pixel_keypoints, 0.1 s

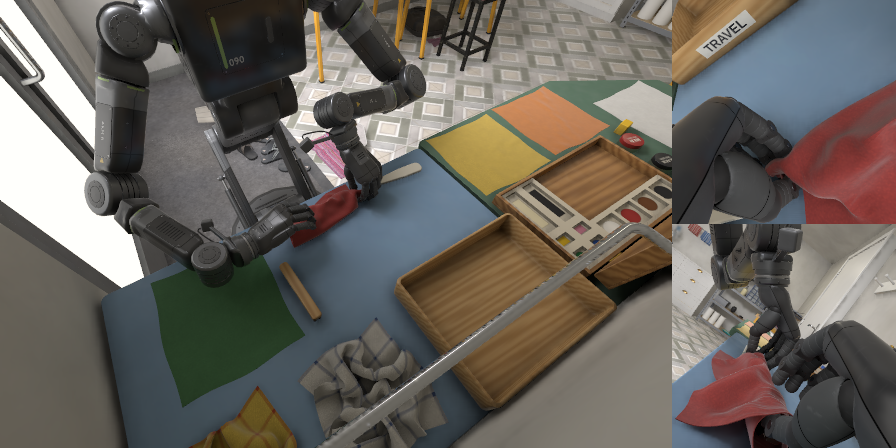R -82 -5 761, 58 2 82, 53 -77 -35, 24, tips 15 28 124, 21 66 125, 4 67 126, -12 63 122, -28 66 109. L 60 -77 844, 2 57 82, -69 -58 43, 4, tips 16 -39 122, 21 -57 125, 4 -59 125, -13 -54 122, -28 -56 109. Base. Camera 663, -2 -57 -82

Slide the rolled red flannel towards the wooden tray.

R425493500460505498467487502t500503500i500495500m500494499r500495500l500495500 L523406501519453499524458503t500495499i500504499m500502499r500500500l500500500 B500500500
